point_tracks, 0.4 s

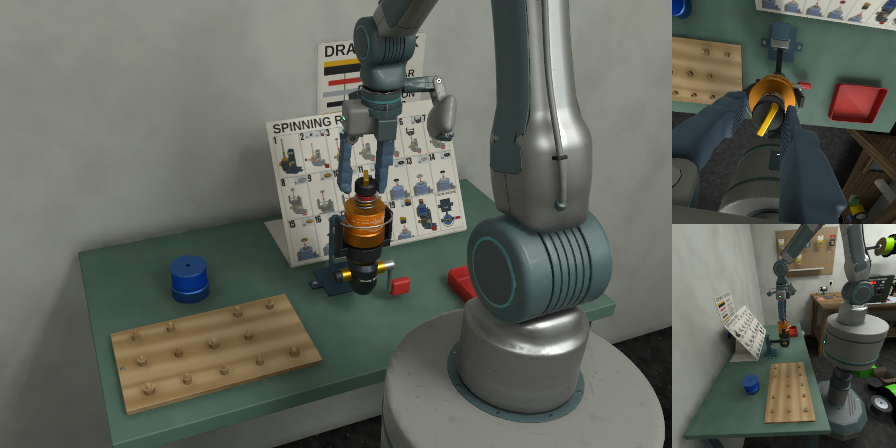R 69 -69 1196, -2 85 52, 98 -10 19, 46. Base. Camera 836, 2 -85 -52
0: (379.0, 117.2, 1.133)
1: (356.8, 184.3, 1.190)
2: (394.1, 181.0, 1.202)
base: (0.000, 0.000, 0.000)

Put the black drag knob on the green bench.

0: (381.2, 121.0, 1.122)
1: (359.6, 182.2, 1.197)
2: (395.4, 191.1, 1.173)
